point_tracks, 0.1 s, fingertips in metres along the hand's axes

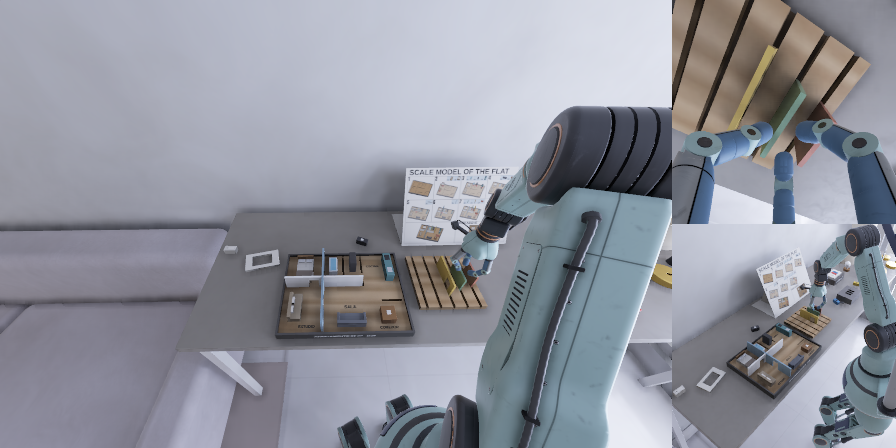R 415 138 725, 1 72 70, 100 -2 1, 25, tips 0 -20 146, 18 10 147, -17 10 146. Base. Camera 692, 0 -72 -69
0: (481.2, 241.4, 0.641)
1: (457.5, 266.2, 0.724)
2: (471.4, 265.9, 0.725)
3 thumb: (0.000, -0.020, 0.146)
4 index: (0.018, 0.010, 0.147)
5 middle: (-0.017, 0.010, 0.146)
base: (0.000, 0.000, 0.000)

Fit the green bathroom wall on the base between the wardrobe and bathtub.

0: (479.7, 242.0, 0.647)
1: (456.5, 266.8, 0.730)
2: (470.3, 266.5, 0.730)
5 middle: (-0.018, 0.010, 0.146)
